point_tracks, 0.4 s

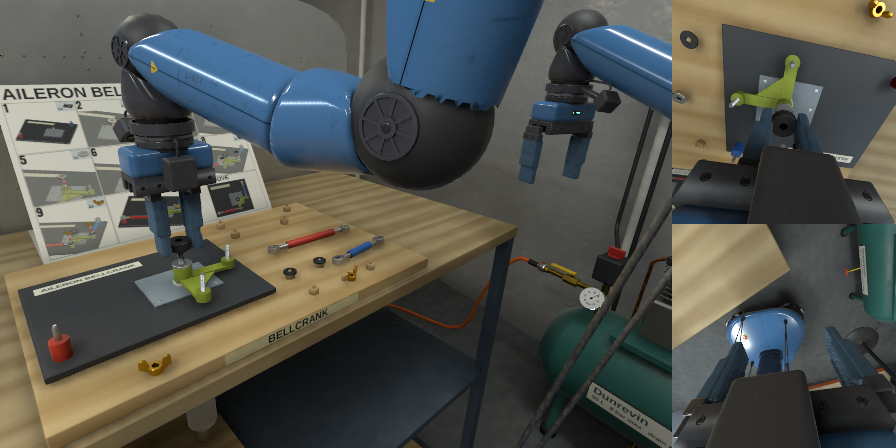R 383 -91 724, -2 93 37, 94 -11 33, 94. L -202 21 519, -2 93 37, -75 23 -62, 28. Camera 308, 2 -93 -37
0: (564.2, 102.5, 0.679)
1: (524.0, 174.6, 0.705)
2: (572.5, 170.0, 0.743)
10: (165.0, 146.3, 0.475)
11: (158.6, 244.7, 0.504)
12: (195.9, 234.9, 0.534)

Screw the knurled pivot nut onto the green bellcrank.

0: (564.1, 102.6, 0.680)
1: (523.9, 174.6, 0.705)
2: (572.4, 170.0, 0.743)
10: (165.5, 150.7, 0.477)
11: (170.3, 245.3, 0.516)
12: (185.7, 241.2, 0.528)
